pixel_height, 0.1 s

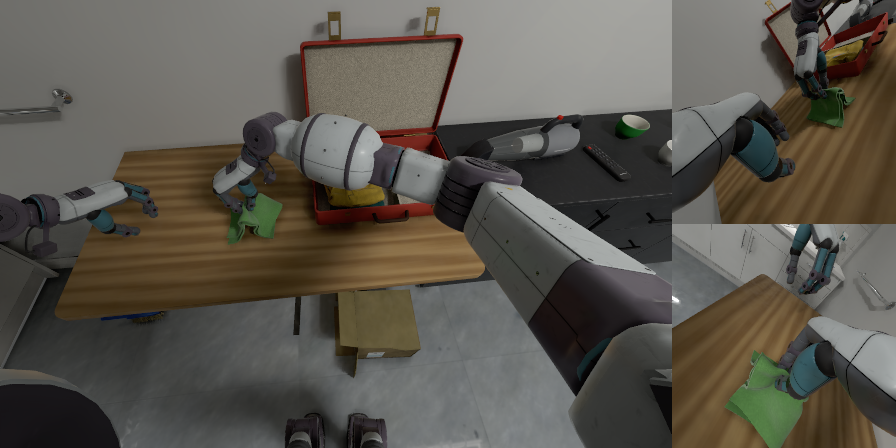R -262 636 486, 1 100 0, -99 1 -11, 4, tips 21 41 153, 29 65 155, 6 66 154. L -479 574 396, 10 98 17, -47 20 -86, 35, tips 21 -30 153, 30 -85 155, 6 -86 154. Base. Head 0 56. Camera 728, 0 83 56, 100 0 0

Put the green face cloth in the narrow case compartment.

R240201112499501500496t502515495i500489496m500496498 L140220153500500500501t500500500i501500500 B500500500
